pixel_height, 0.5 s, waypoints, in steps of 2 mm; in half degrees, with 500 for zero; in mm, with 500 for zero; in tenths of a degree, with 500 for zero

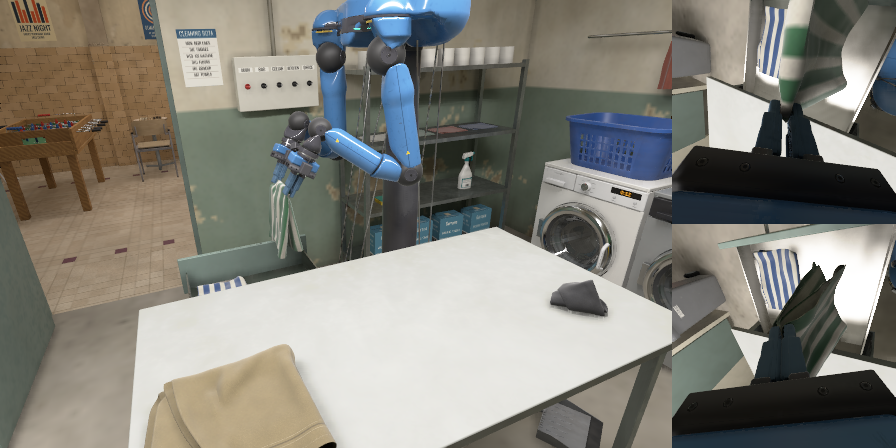R -227 397 1349, -40 86 -33, 79 50 36, 4. L -166 397 1215, -49 86 -12, 79 50 35, 12. Base. Camera 1476, -1 39 92, 100 3 0

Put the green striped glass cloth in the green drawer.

R281208485502501495496 L293221485502501495494 B500500500
